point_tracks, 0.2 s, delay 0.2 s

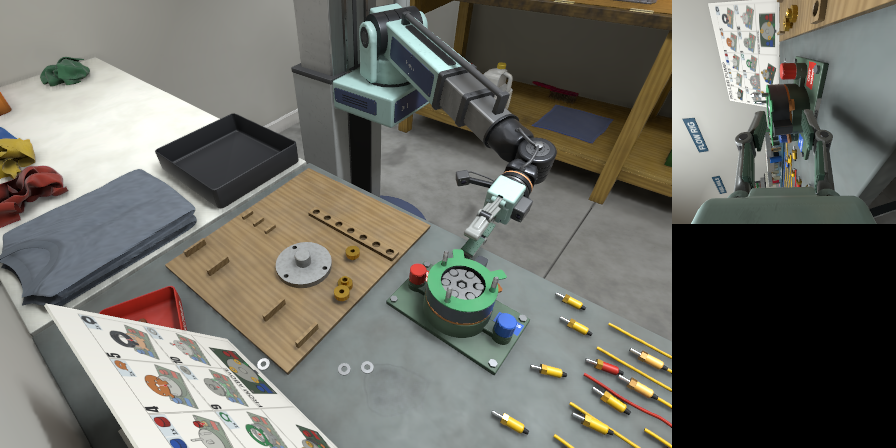R 243 29 698, -65 67 -35, 16 57 81, 46. Camera 581, -6 -73 -68
0: (505.0, 195.7, 0.739)
1: (473.6, 229.3, 0.671)
2: (469.0, 248.9, 0.725)

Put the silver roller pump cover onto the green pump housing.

0: (464.9, 164.8, 0.715)
1: (430.3, 218.1, 0.685)
2: (432.8, 224.3, 0.747)
